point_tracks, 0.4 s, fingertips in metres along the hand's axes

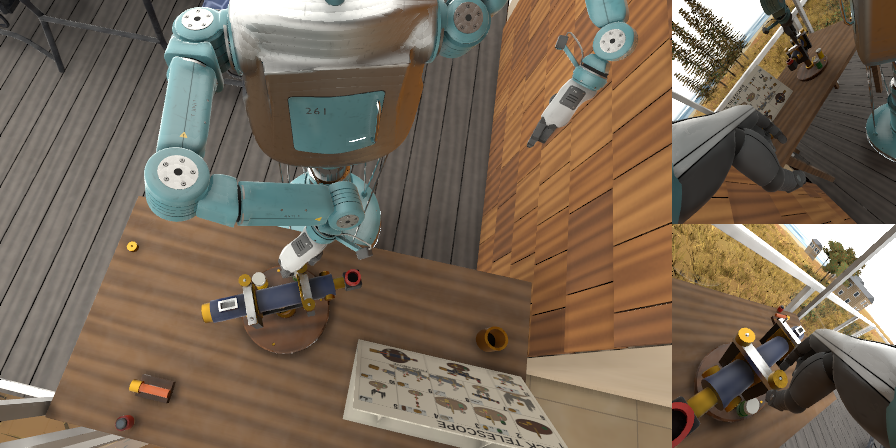R -75 94 909, -2 34 94, -88 45 -18, 22, tips 14 21 124, 15 73 125, 6 43 73. L 462 -209 958, -2 35 94, 56 -77 30, 33, tips 15 -14 124, 15 -80 125, 6 -44 74. Base. Camera 1122, 2 -34 -94
0: (297.0, 250.7, 0.796)
1: (308.9, 261.8, 0.913)
2: (291.9, 270.7, 0.905)
3 thumb: (0.014, 0.021, 0.124)
4 index: (0.015, 0.073, 0.125)
5 middle: (0.006, 0.043, 0.073)
10: (565.0, 99.1, 0.845)
11: (541.4, 123.5, 0.966)
12: (531.8, 140.0, 0.950)
13 thumb: (0.015, -0.014, 0.124)
14 index: (0.015, -0.080, 0.125)
15 middle: (0.006, -0.044, 0.074)
base: (0.000, 0.000, 0.000)

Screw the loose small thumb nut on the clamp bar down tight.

0: (296.7, 250.8, 0.796)
1: (303.5, 257.4, 0.916)
2: (296.8, 275.3, 0.902)
3 thumb: (0.015, 0.020, 0.125)
4 index: (0.015, 0.072, 0.125)
5 middle: (0.006, 0.043, 0.074)
10: (564.9, 99.0, 0.845)
11: (541.4, 123.5, 0.966)
12: (531.7, 140.0, 0.950)
14 index: (0.016, -0.080, 0.125)
